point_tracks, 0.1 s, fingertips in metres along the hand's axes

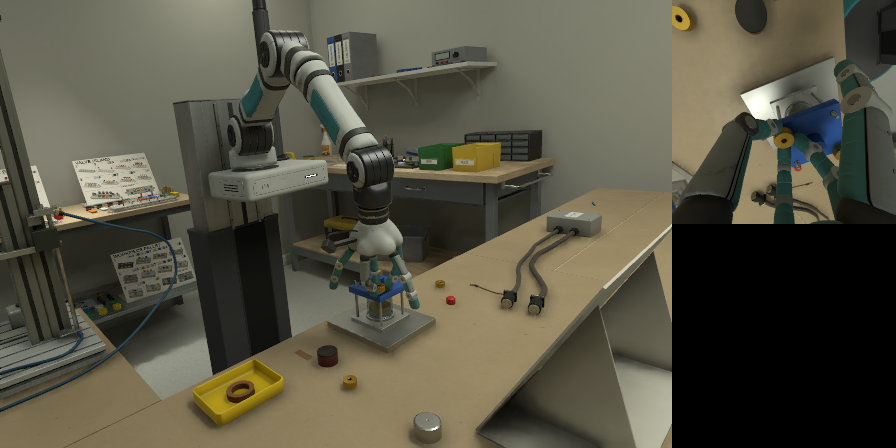R 86 127 888, 9 92 39, 51 -38 77, 20, tips 0 -17 146, 89 -29 145, 11 14 147, -11 16 147, -90 -29 145. Camera 465, -8 -97 -25
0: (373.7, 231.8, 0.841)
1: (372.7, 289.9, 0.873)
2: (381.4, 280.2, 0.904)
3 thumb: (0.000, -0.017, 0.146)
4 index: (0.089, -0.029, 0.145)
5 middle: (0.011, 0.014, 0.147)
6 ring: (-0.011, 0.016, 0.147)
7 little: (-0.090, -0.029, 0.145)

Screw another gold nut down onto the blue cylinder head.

0: (373.6, 232.0, 0.841)
1: (372.1, 286.9, 0.884)
2: (382.0, 282.5, 0.895)
3 thumb: (0.000, -0.010, 0.142)
5 middle: (0.006, 0.009, 0.143)
6 ring: (-0.006, 0.009, 0.143)
